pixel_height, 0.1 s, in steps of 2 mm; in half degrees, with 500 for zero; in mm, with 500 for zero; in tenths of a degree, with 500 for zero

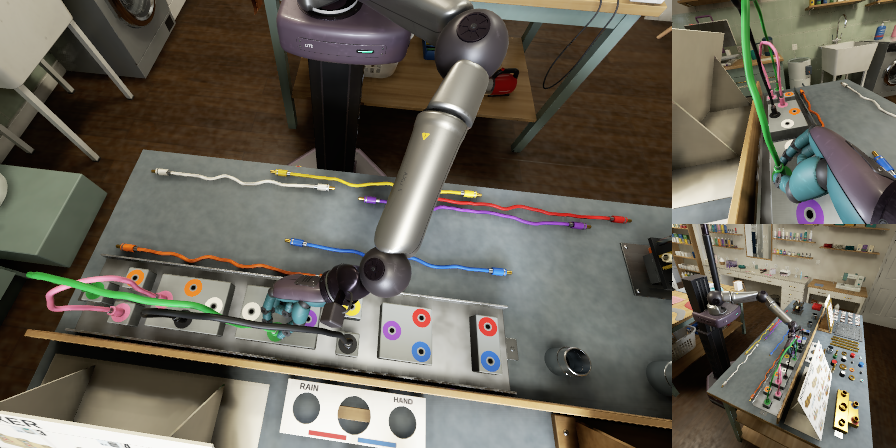R -103 580 57, -37 73 -58, -84 -1 54, 1, tips 15 36 124, 17 60 124, 6 45 63, -10 43 56, -22 42 51. Base. Camera 1506, 1 91 42, 100 -1 0

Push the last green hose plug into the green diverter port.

R278328454501500499499t505536481i506466481m500500500r500500500l500500500 B500500500
